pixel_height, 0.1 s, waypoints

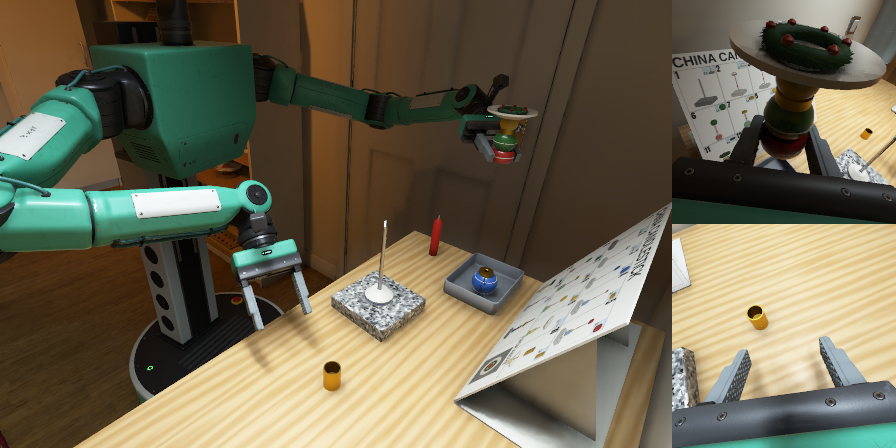R -81 449 503, 36 68 -64, -87 -1 -49, 76. L 346 246 765, 6 30 -95, -100 -1 -6, 45. Base. Camera 541, 1 48 88, 100 -2 0

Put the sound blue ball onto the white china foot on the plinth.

R245340092501504500500 L502154295500500500490 B500500500
